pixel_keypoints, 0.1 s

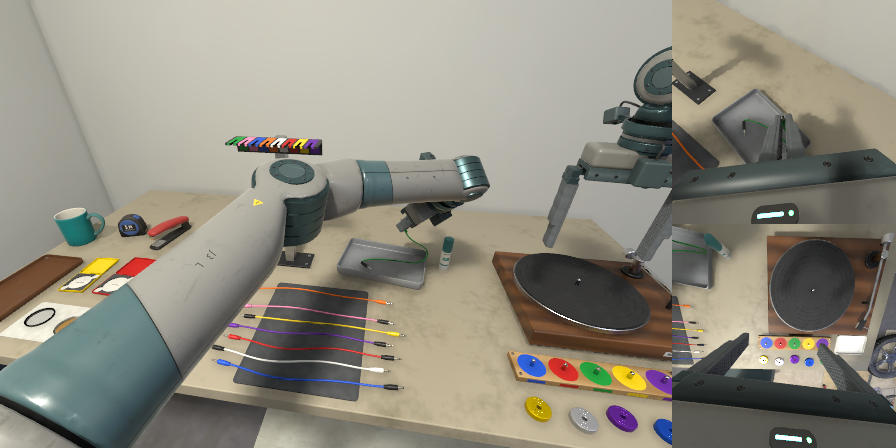R 440 35 524, 0 87 50, 96 14 -24, 128. L 178 3 809, -23 33 91, 83 -43 37, 7. Camera 531, 0 -86 -50

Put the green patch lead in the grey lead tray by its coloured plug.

R790430500 L569482556555512541551518544
